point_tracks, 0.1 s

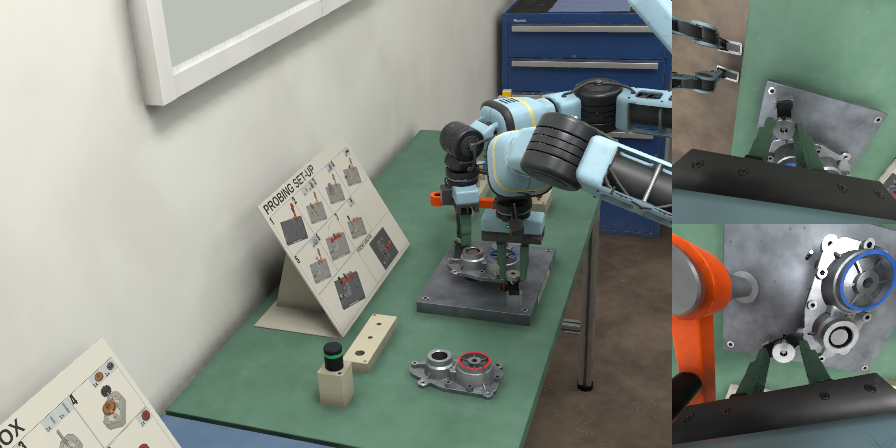R 270 22 1881, 8 91 41, 5 41 -91, 42. L 340 92 1714, 8 91 41, -94 -7 34, 28. Base. Camera 902, -8 -91 -41
0: (461.5, 180.8, 1.832)
1: (460.2, 227.6, 1.909)
2: (465.5, 239.9, 1.852)
10: (512.0, 214.1, 1.665)
11: (499.6, 270.0, 1.722)
12: (524.6, 272.2, 1.706)
base: (0.000, 0.000, 0.000)

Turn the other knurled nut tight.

0: (461.5, 180.8, 1.832)
1: (461.3, 230.1, 1.897)
2: (464.3, 237.3, 1.864)
10: (512.0, 214.0, 1.665)
11: (502.7, 270.3, 1.720)
12: (521.3, 271.9, 1.708)
